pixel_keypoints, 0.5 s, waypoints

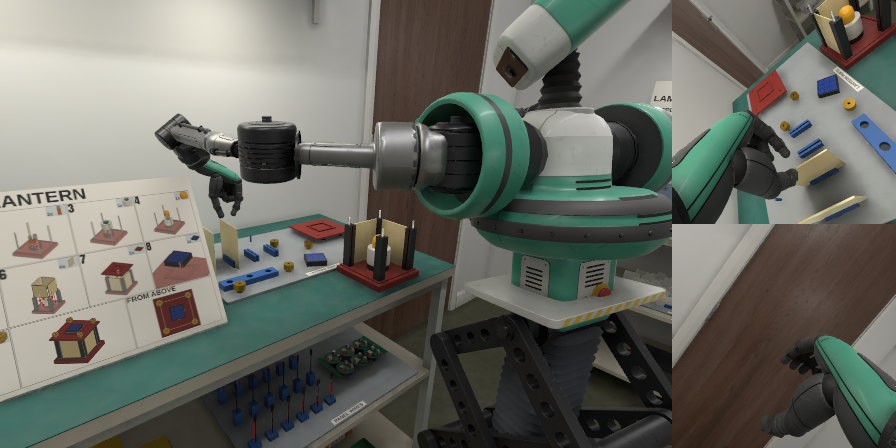R 522 -299 1284, -28 54 79, -28 -84 47, 71, tips 15 4 125, 21 90 125, 4 90 125, -12 90 122, -27 91 109. L -269 -30 949, -4 95 31, -76 18 -63, 7, tips 15 -31 125, 16 -62 125, 6 -44 74, -10 -41 66, -22 -39 59. Base. Camera 416, 4 -95 -30

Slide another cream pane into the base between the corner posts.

R676324500t500501500i500500500m500500500r500499500l500502500 L390432512385505508398501513t500500500i500500500m500500500r500500500l500500500 B500500500
